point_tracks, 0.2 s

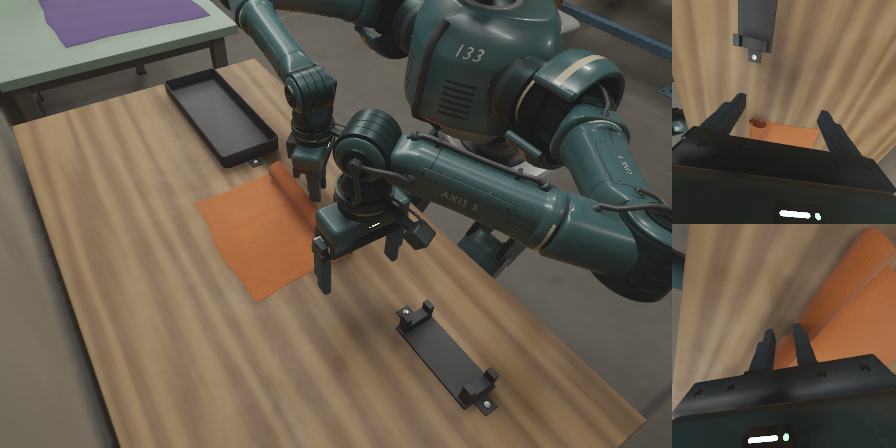R -33 -65 882, 3 66 75, -23 74 -64, 25. L 32 59 664, -1 69 73, -85 38 -37, 100. Base. Camera 640, 2 -69 -73
0: (312.8, 135.6, 0.792)
1: (320.0, 179.4, 0.896)
2: (313.7, 196.4, 0.868)
10: (362.5, 203.8, 0.576)
11: (320.4, 284.3, 0.642)
12: (392.9, 248.8, 0.686)
base: (0.000, 0.000, 0.000)

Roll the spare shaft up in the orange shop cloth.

0: (291.1, 144.6, 0.780)
1: (301.1, 187.7, 0.885)
2: (294.1, 205.4, 0.856)
10: (362.3, 204.0, 0.576)
11: (320.3, 284.5, 0.642)
12: (392.7, 249.0, 0.686)
